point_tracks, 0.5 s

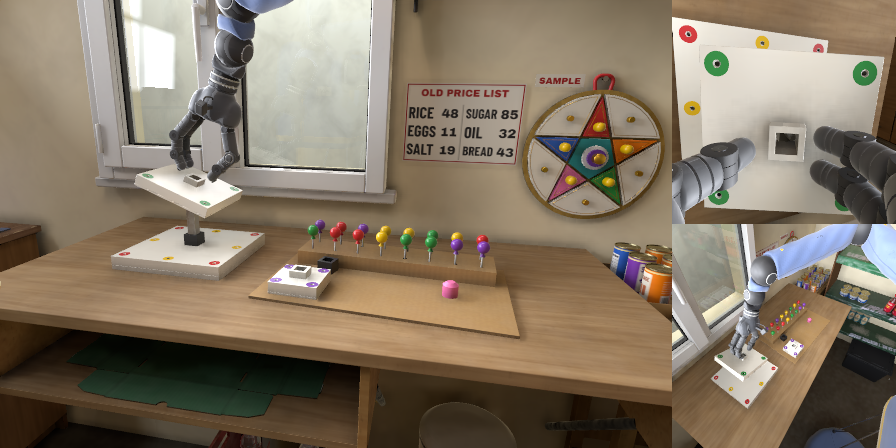R -303 -128 947, -37 86 35, -90 -42 8, 46, tips 0 -35 176, 15 33 178, -15 33 178. Base. Camera 1196, 2 -96 -26
0: (213.5, 114.3, 0.905)
1: (211.7, 171.7, 0.944)
2: (185.7, 159.4, 0.949)
3: (0.000, -0.035, 0.176)
4: (0.015, 0.033, 0.178)
5: (-0.015, 0.033, 0.178)
base: (0.000, 0.000, 0.000)

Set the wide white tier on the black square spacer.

0: (210.4, 123.0, 0.913)
1: (208.8, 179.6, 0.952)
2: (182.9, 167.3, 0.957)
